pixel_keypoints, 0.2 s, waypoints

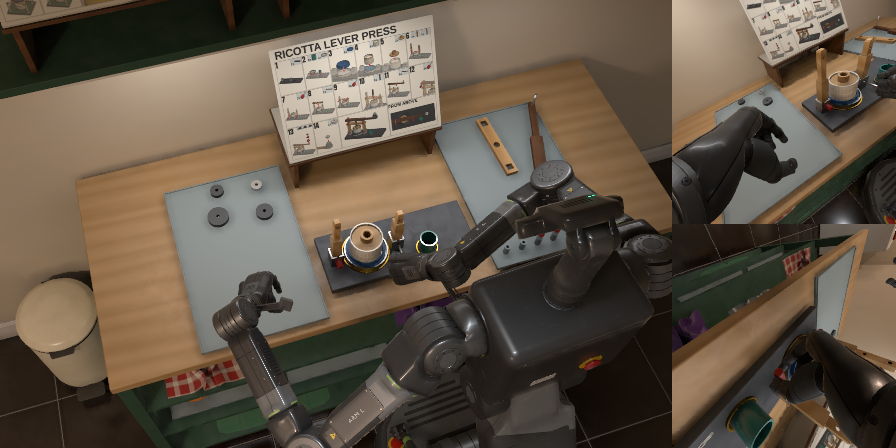R 172 96 1871, 2 -29 96, -90 40 15, 3, tips 16 33 124, 16 58 125, 7 45 63, -10 43 56, -22 42 51. L -131 170 1712, 34 39 86, 10 89 -44, 16, tips 15 -25 124, 15 -68 126, 6 -43 74, -10 -40 66, -22 -39 59. Base. Camera 1708, 1 -51 -86

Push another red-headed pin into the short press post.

R570579501570551502564554501t503524491i505477490m500500500r500500500l501499500 L419584500442618501441601499t500500500i500501500m500500500r500500500l500500500 B500500500
